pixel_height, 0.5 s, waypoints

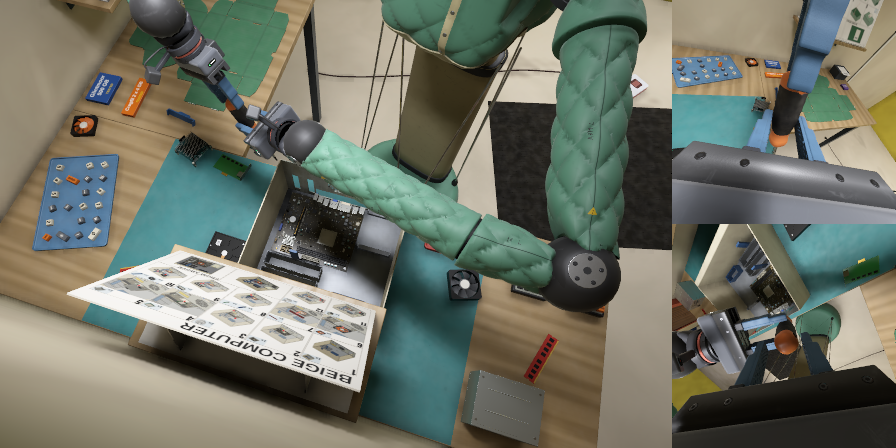R -229 723 559, 38 91 -19, -70 41 59, 47. L -202 781 546, -67 46 58, 60 -11 79, 32. Base. Camera 1138, -1 93 36, 100 1 0

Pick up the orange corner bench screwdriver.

R240111377498500501500 L247120357500500500490
